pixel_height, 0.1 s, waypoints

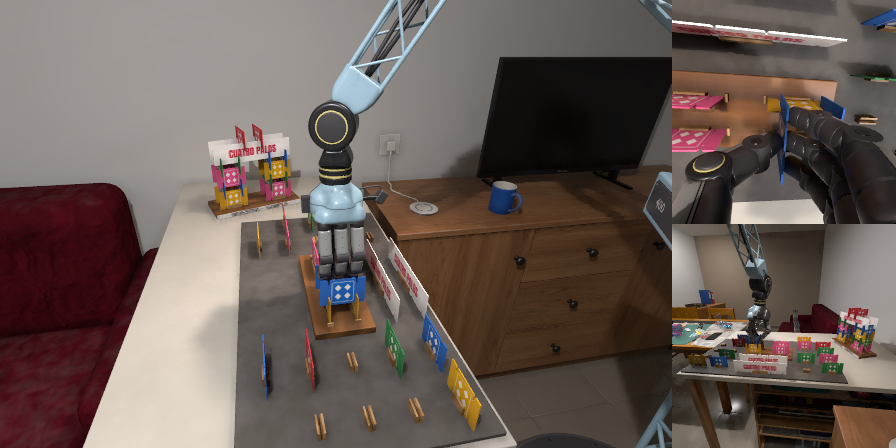R 9 439 645, 3 99 -10, 22 -11 -97, 0, tips 0 -14 176, 30 10 178, 0 9 178, -30 9 178. Base. Camera 552, 1 47 88, 100 -2 0

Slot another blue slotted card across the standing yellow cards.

R336265113t500499500i500501500m500500500r500500500 B500500500
